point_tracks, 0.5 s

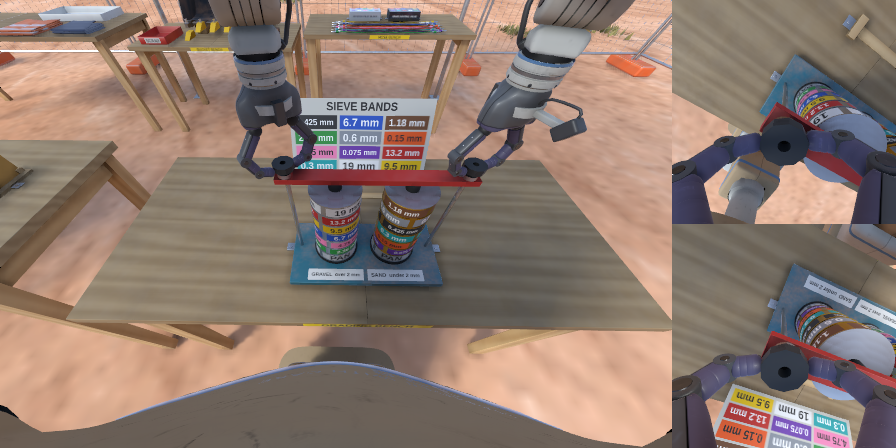R 246 -94 406, -1 59 81, -94 27 -20, 36, tips 0 -26 131, 0 27 131. L -94 -97 409, 0 61 79, 83 -45 35, 35, tips 0 26 131, 0 -25 131. Base. Camera 547, 0 -59 -80
0: (514.1, 103.4, 0.309)
1: (483.4, 167.8, 0.412)
2: (458.1, 174.6, 0.400)
3: (0.000, -0.026, 0.131)
4: (0.000, 0.027, 0.131)
10: (268.2, 101.5, 0.313)
11: (296.7, 164.5, 0.418)
12: (269.7, 175.3, 0.399)
13: (0.000, 0.026, 0.131)
14: (0.000, -0.025, 0.131)
base: (0.000, 0.000, 0.000)

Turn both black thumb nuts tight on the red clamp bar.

0: (514.4, 103.6, 0.308)
1: (482.1, 175.2, 0.399)
2: (461.0, 167.7, 0.411)
3: (0.000, -0.016, 0.125)
4: (0.000, 0.009, 0.123)
10: (267.8, 101.9, 0.312)
11: (292.8, 170.7, 0.407)
12: (273.2, 169.4, 0.409)
13: (0.000, 0.017, 0.126)
14: (0.000, -0.009, 0.123)
